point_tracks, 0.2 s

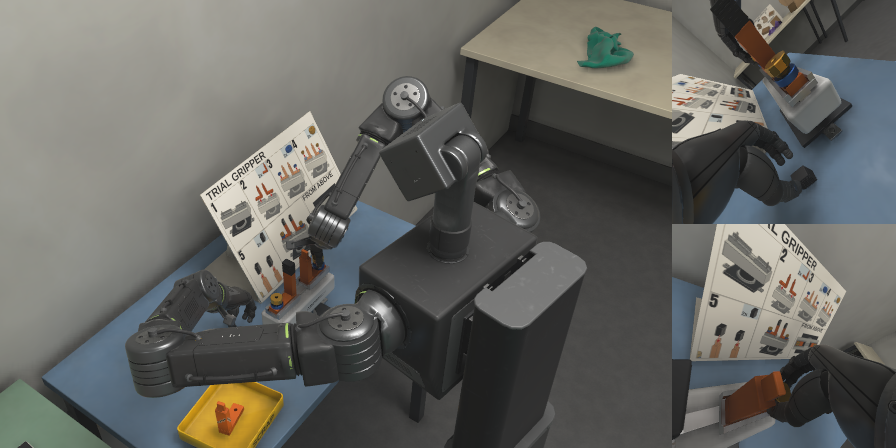R -40 78 1651, 1 76 65, -15 -64 75, 20, tips 13 23 105, 20 56 105, 6 57 105, -8 35 48, -18 35 44. L -210 218 1629, 0 76 65, -58 53 -61, 27, tips 12 -20 104, 20 -59 106, 5 -59 105, -8 -34 55, -18 -33 50. Base. Camera 2035, -1 -76 -65
0: (315.8, 216.7, 1.573)
1: (318.4, 263.7, 1.635)
2: (315.9, 251.6, 1.666)
3: (0.013, 0.023, 0.105)
4: (0.020, 0.056, 0.105)
5: (0.006, 0.057, 0.105)
6: (-0.008, 0.035, 0.048)
7: (-0.018, 0.035, 0.044)
10: (235.1, 283.2, 1.551)
11: (233.2, 327.8, 1.615)
12: (247.0, 314.9, 1.643)
13: (0.012, -0.020, 0.104)
14: (0.020, -0.059, 0.106)
15: (0.005, -0.059, 0.105)
16: (-0.008, -0.034, 0.055)
17: (-0.018, -0.033, 0.050)
base: (0.000, 0.000, 0.000)

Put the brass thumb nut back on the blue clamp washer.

0: (315.8, 216.6, 1.572)
1: (318.2, 261.4, 1.640)
2: (316.6, 253.6, 1.660)
3: (0.013, 0.027, 0.104)
4: (0.019, 0.054, 0.104)
5: (0.006, 0.053, 0.104)
7: (-0.018, 0.035, 0.043)
10: (235.1, 283.3, 1.550)
11: (233.2, 327.9, 1.614)
12: (247.1, 314.9, 1.643)
17: (-0.018, -0.033, 0.051)
